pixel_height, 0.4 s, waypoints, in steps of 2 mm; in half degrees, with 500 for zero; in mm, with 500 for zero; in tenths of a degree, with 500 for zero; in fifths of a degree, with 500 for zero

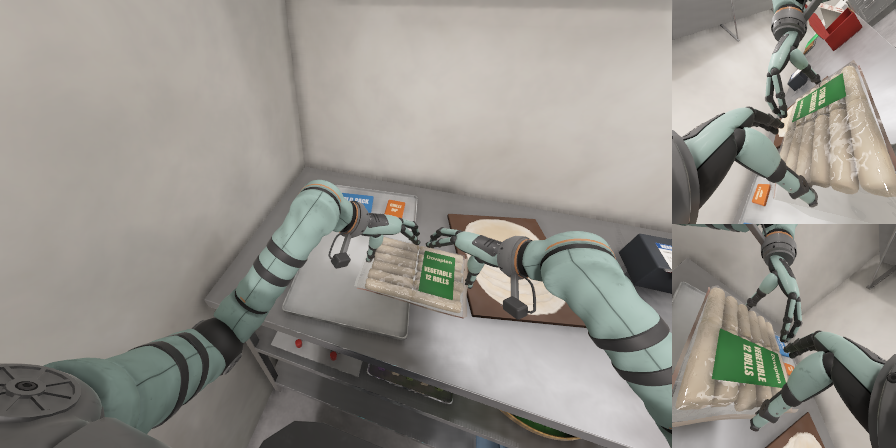R 210 433 327, -17 95 26, -56 -31 77, 81, tips 11 -13 102, 18 89 104, 3 90 106. L 107 433 362, 29 95 9, -92 30 -25, 81, tips 11 13 102, 18 -89 104, 3 -90 105. Base. Head 19 41. Camera 1441, -2 70 71, 100 2 0

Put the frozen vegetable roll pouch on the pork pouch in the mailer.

R482299507499500501494t511519504i500501499m500500500 L421282508499500499493t511481504i500500500m500500500 B500500500 E499500
